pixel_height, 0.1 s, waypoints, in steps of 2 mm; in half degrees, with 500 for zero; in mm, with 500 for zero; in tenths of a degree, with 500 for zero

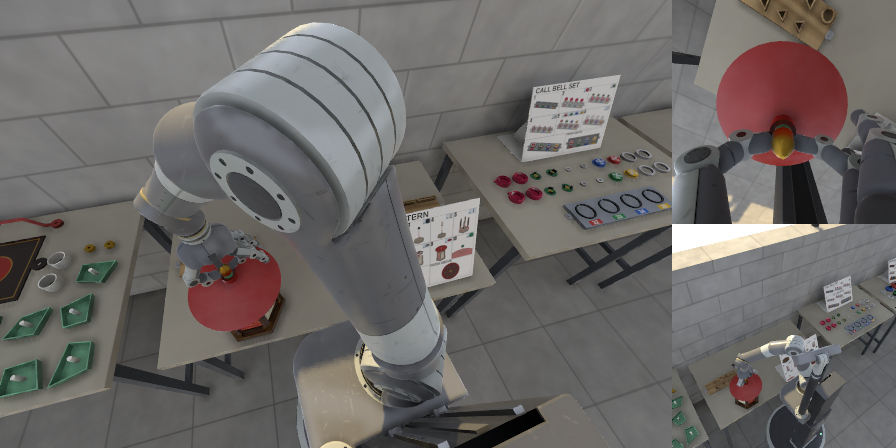R -278 633 308, 1 100 1, 77 -2 64, 21, tips 0 -25 157, 30 96 176, 0 20 159, -30 94 176. Base. Camera 1681, 0 81 58, 100 0 0

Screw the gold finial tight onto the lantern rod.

R225270524500531500487t500499500i500500500m500500501r500500500 B500500501
